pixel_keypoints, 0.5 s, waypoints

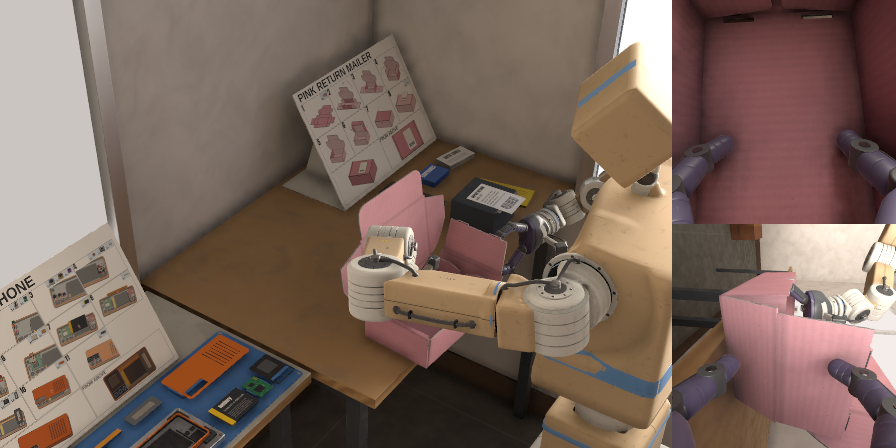R 334 72 2106, -74 45 -49, -7 -78 -62, 72, tips 0 -44 146, 0 44 147. L 182 195 2033, 30 52 80, 77 37 -52, 83, tips 0 51 146, 0 -49 146. Base. Camera 2135, 0 -82 -57

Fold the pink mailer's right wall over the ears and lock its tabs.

R662503491630576490630525486i500502500 L574605502611663501567630503t500500501i500496502 B500500500
